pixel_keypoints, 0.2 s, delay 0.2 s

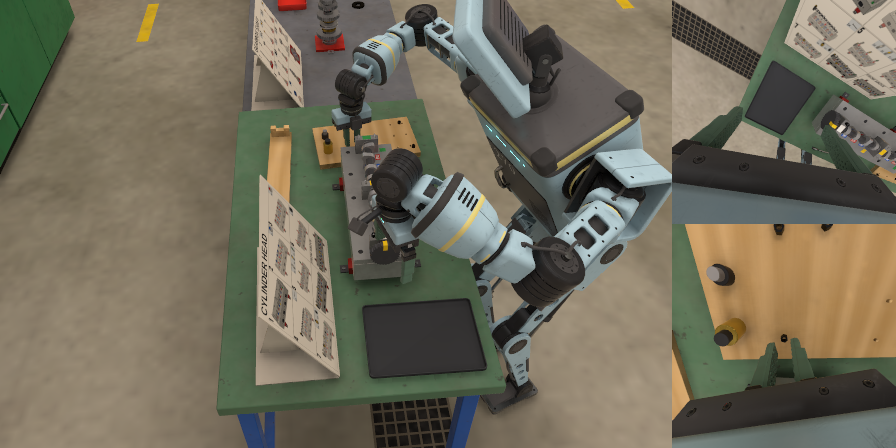R 50 -256 1856, 3 69 73, 94 -28 22, 20. L 112 60 1169, 4 69 72, -36 -67 65, 110. Base. Camera 1229, -4 -69 -72

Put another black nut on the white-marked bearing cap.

R514336509509385509521381508
